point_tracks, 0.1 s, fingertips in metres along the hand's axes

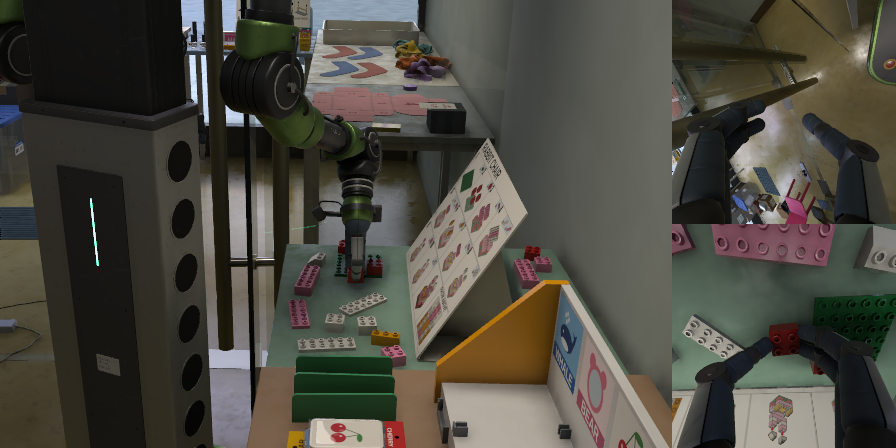R 38 88 1500, -1 93 37, -1 -37 93, 25, tips 0 -20 144, 12 22 146, -12 22 146. L -323 -171 1703, 29 63 72, -50 74 -45, 41, tips 0 29 145, 12 -28 147, -12 -28 147. Base. Camera 1436, 2 -93 -37
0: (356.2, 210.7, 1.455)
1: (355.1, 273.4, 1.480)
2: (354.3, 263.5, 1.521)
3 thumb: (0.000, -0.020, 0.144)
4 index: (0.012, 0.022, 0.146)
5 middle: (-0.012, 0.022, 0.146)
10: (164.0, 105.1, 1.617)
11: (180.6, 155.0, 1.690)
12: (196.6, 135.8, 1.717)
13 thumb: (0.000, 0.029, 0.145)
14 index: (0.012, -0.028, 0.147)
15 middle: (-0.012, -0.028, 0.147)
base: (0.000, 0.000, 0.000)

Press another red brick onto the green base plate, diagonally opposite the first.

0: (350.4, 197.3, 1.476)
1: (349.7, 257.8, 1.506)
2: (351.1, 251.6, 1.534)
3 thumb: (0.000, 0.011, 0.127)
4 index: (0.012, -0.004, 0.135)
5 middle: (-0.012, -0.005, 0.135)
10: (164.0, 105.1, 1.617)
11: (180.5, 155.0, 1.690)
12: (196.6, 135.8, 1.717)
13 thumb: (0.000, 0.029, 0.146)
14 index: (0.012, -0.029, 0.146)
15 middle: (-0.012, -0.029, 0.146)
